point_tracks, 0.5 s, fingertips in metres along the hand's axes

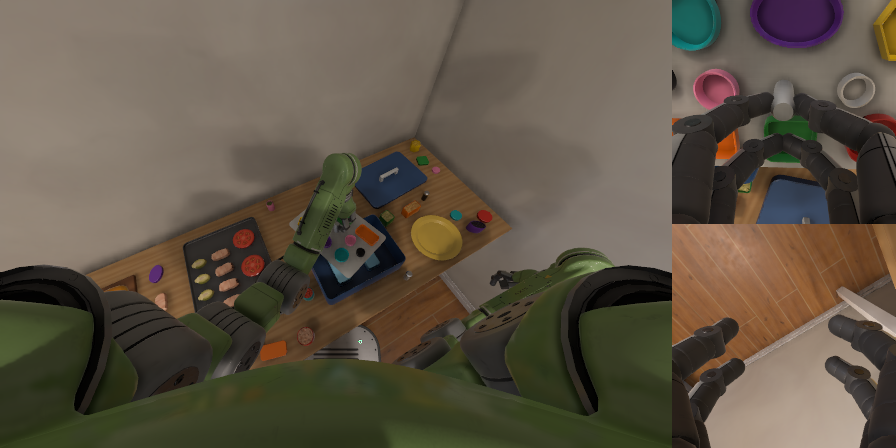R 501 218 667, 0 49 87, 6 -87 49, 67, tips 18 -42 147, 18 41 146, -18 42 146, -18 -42 146. L 14 -8 766, 0 49 87, -73 -60 33, 11, tips 18 13 145, 18 -14 146, -18 -5 146, -18 4 146. Base. Head 0 60. Camera 814, 0 -49 -87
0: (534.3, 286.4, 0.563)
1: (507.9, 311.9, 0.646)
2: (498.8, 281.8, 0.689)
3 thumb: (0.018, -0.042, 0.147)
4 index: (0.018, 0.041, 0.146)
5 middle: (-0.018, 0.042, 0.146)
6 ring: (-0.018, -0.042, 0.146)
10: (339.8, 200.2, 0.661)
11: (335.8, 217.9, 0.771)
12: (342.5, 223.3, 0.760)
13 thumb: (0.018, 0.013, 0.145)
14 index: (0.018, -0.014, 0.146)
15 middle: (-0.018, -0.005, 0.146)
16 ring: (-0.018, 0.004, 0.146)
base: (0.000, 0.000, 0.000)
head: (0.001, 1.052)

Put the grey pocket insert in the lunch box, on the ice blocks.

0: (534.3, 286.5, 0.563)
1: (508.0, 312.0, 0.646)
2: (498.8, 281.7, 0.689)
4 index: (0.018, 0.042, 0.146)
10: (343.9, 206.4, 0.649)
11: (340.1, 225.5, 0.755)
12: (345.7, 227.4, 0.751)
13 thumb: (0.018, -0.010, 0.133)
14 index: (0.018, 0.018, 0.127)
15 middle: (-0.018, 0.028, 0.122)
16 ring: (-0.018, -0.030, 0.122)
